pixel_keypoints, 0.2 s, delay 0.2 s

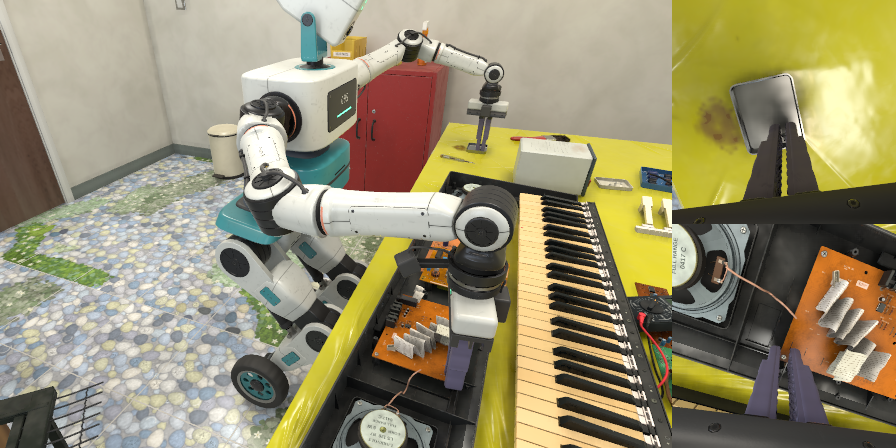R 171 217 585, 1 87 50, 22 -49 84, 11. L 529 -281 1484, 1 87 50, 90 21 -38, 6. Base. Camera 516, 0 -87 -50

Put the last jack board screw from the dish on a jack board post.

L648331508648382507638380509 B500500500
